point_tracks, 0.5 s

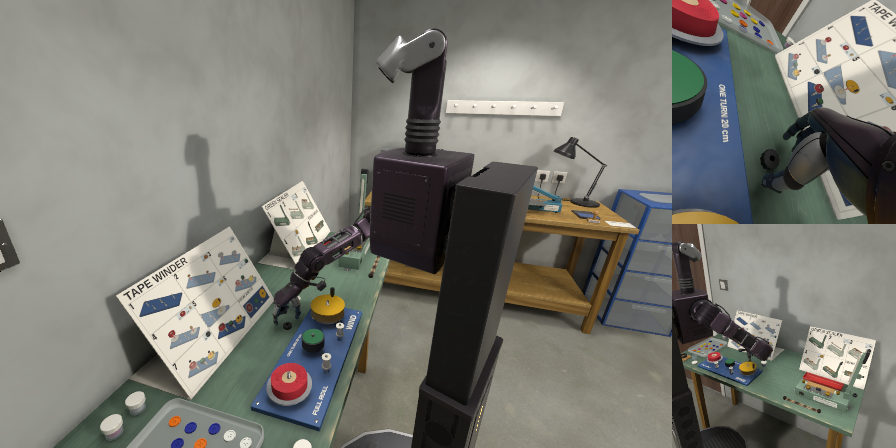R -151 293 995, -1 93 37, -88 17 -43, 35, tips 12 7 105, 12 73 105, 6 36 62, -8 34 55, -18 33 50. Base. Camera 686, 1 -93 -38
0: (283.9, 284.7, 0.950)
1: (294.4, 315.3, 1.007)
2: (277.5, 320.6, 0.983)
3: (0.012, 0.007, 0.105)
4: (0.012, 0.073, 0.105)
5: (0.006, 0.036, 0.062)
6: (-0.008, 0.034, 0.055)
7: (-0.018, 0.033, 0.050)
base: (0.000, 0.000, 0.000)

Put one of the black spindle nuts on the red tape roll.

0: (284.3, 291.6, 0.958)
1: (292.8, 322.1, 1.013)
2: (279.8, 326.3, 0.994)
3: (0.013, 0.014, 0.105)
4: (0.013, 0.064, 0.105)
